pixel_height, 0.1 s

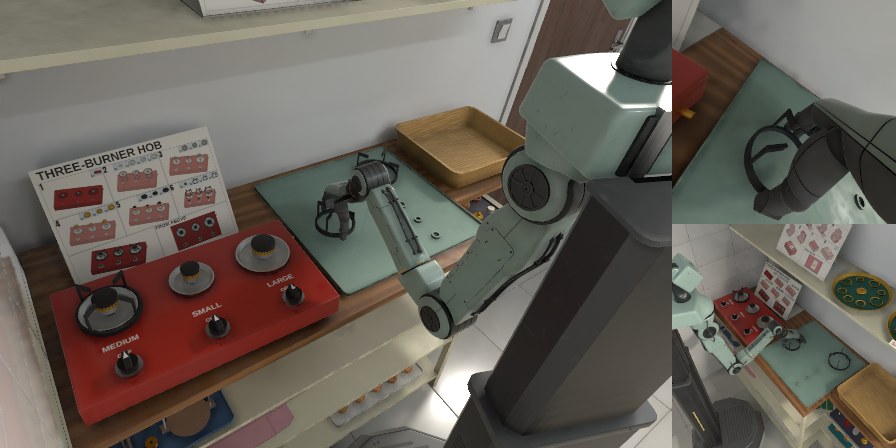R 78 859 1007, 4 100 2, -39 0 92, 108, tips 26 0 148, 29 128 148, 6 127 150, -18 144 139. Base. Camera 909, 6 65 76, 100 -9 0

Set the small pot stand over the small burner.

R336217065500499500485t499506500i499494502m501493501r500499500
